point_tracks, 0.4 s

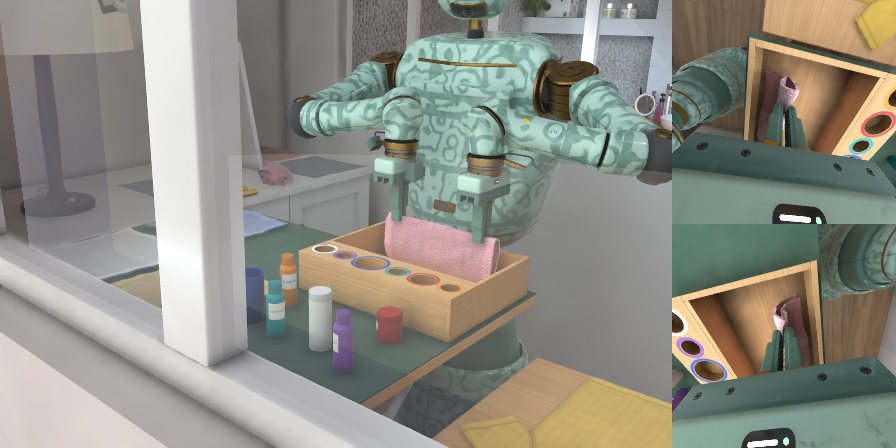R 127 -20 1406, 0 96 30, 66 -22 72, 4. L 268 21 1286, -1 95 31, -67 22 -70, 5. Base. Camera 517, 1 -95 -30
0: (399.7, 154.9, 1.371)
1: (394.2, 214.4, 1.398)
2: (401.3, 211.9, 1.415)
10: (484.2, 171.2, 1.249)
11: (475.9, 236.0, 1.277)
12: (483.2, 232.8, 1.294)
base: (0.000, 0.000, 0.000)

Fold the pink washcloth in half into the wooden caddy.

0: (391.9, 167.4, 1.361)
1: (387.1, 226.9, 1.389)
2: (393.1, 224.7, 1.404)
10: (476.5, 184.9, 1.239)
11: (468.1, 250.1, 1.266)
12: (476.0, 246.5, 1.285)
